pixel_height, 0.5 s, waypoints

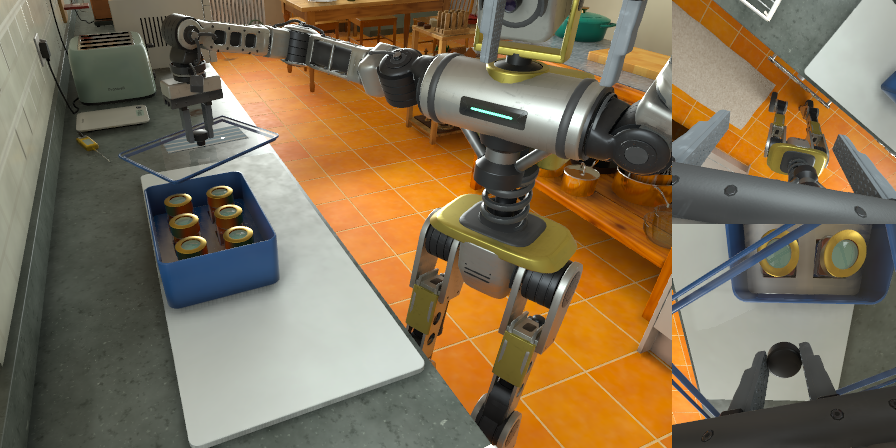R -295 422 1006, 0 100 0, -80 0 -59, 33. L 205 135 499, 0 100 0, -74 0 67, 110. Base. Camera 615, 0 54 84, 100 1 0

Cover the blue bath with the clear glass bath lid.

R199158189500432500467 L547059480500500500500
